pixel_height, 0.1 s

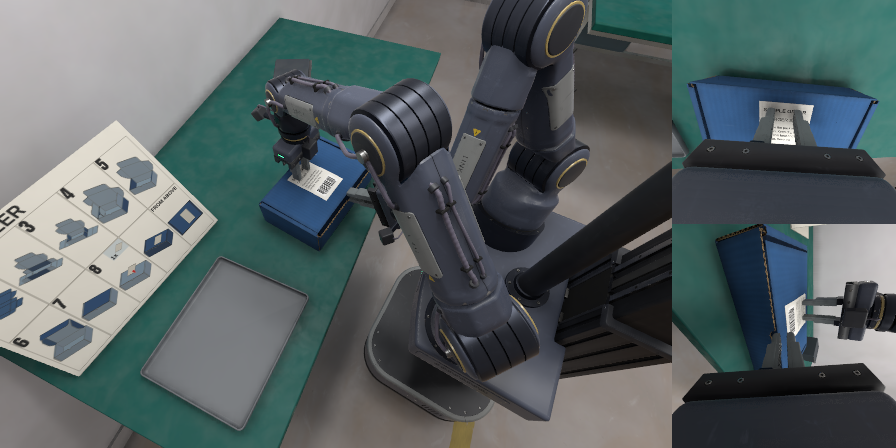R 34 615 431, -74 43 52, -36 -90 23, 8. L -94 622 512, -1 100 1, 53 0 85, 26. Base. Camera 711, -1 87 50, 100 1 0

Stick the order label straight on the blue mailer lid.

R357202071500500500501 L302171086500500499500 B500500500
